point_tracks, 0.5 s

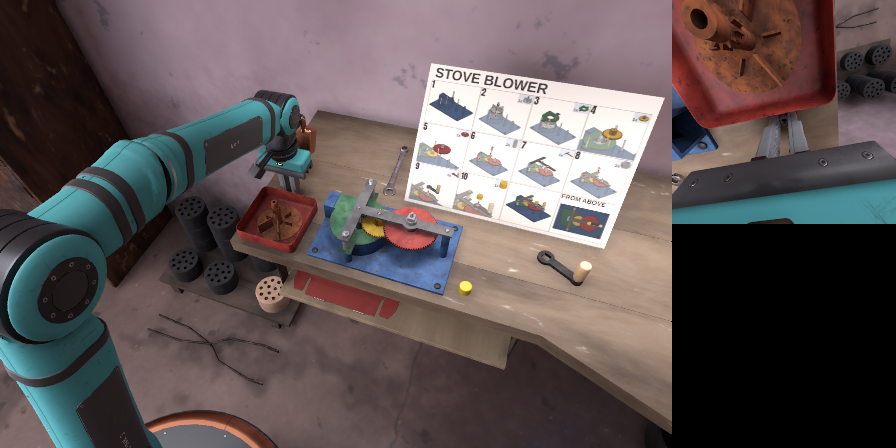R -106 -81 1072, 7 63 77, -92 -25 29, 12. Camera 1583, -7 -63 -77
0: (282.3, 151.3, 0.979)
1: (296.6, 190.6, 1.067)
2: (284.6, 187.6, 1.076)

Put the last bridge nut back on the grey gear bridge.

0: (286.8, 141.0, 0.949)
1: (299.0, 181.1, 1.040)
2: (290.7, 180.4, 1.044)
